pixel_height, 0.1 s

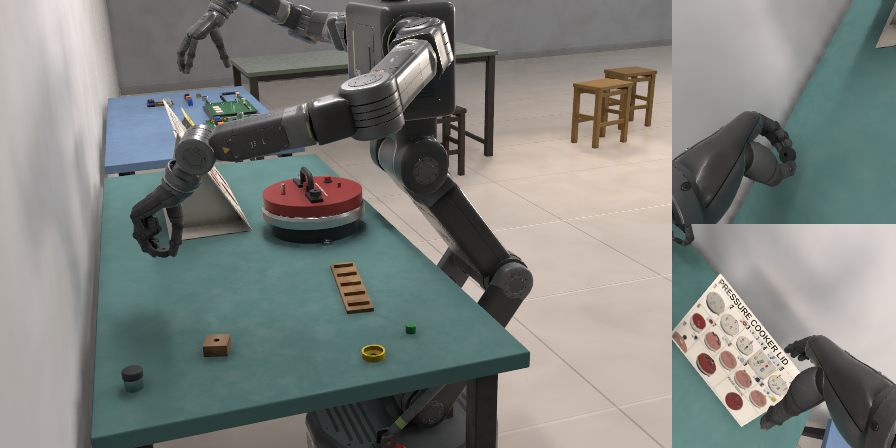R -351 252 1961, 0 100 0, -81 0 -59, 96, tips 15 -12 123, 21 106 124, 4 106 125, -13 107 122, -28 104 102. L -344 492 1270, 0 100 -1, 95 0 -30, 19, tips 15 -29 124, 24 -63 125, 6 -62 125, -10 -43 56, -22 -42 51. Base. Camera 609, -2 34 94, 100 5 0

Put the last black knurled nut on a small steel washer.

R206065358500500500500t500500500i500500500m500500500r500500500l500500500 L172231129500521500485t501486496i499506498m500508497r500500500l500500500 B500500500
